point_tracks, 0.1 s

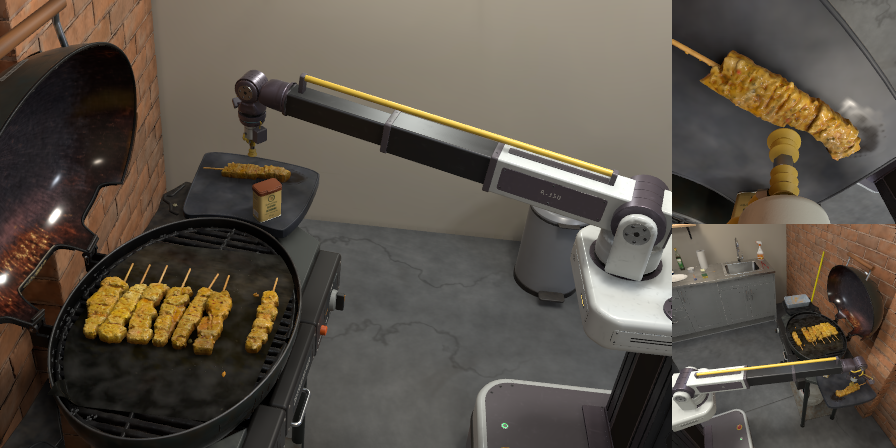R -214 -178 2168, -5 80 60, 73 -37 57, 40. Camera 1238, 5 -80 -60
0: (251.1, 112.3, 2.096)
1: (242.1, 157.3, 2.151)
2: (260.6, 149.6, 2.185)

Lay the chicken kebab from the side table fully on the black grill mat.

0: (250.0, 121.3, 2.118)
1: (241.1, 165.7, 2.172)
2: (259.4, 158.0, 2.206)
